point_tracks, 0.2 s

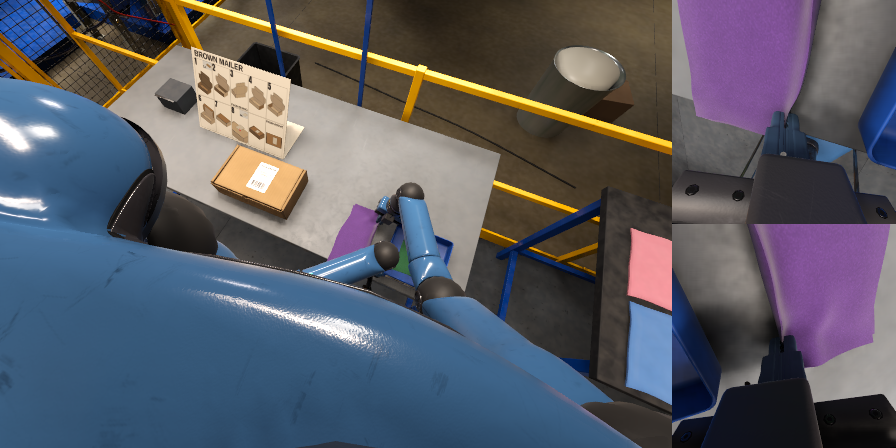R 164 -16 960, -22 30 93, -88 -47 -6, 2. L 80 148 888, -21 30 93, 88 47 5, 2. Base. Camera 896, 0 -40 -92
0: (393.7, 207.1, 0.848)
1: (382.2, 220.1, 0.960)
2: (377.0, 217.2, 0.959)
10: (370.4, 261.1, 0.777)
11: (361.3, 268.2, 0.889)
12: (355.6, 265.2, 0.888)
base: (0.000, 0.000, 0.000)

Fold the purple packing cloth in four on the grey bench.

0: (393.5, 207.2, 0.848)
1: (381.8, 220.0, 0.960)
2: (377.1, 217.4, 0.959)
10: (370.6, 261.4, 0.776)
11: (361.0, 268.3, 0.889)
12: (355.9, 265.6, 0.888)
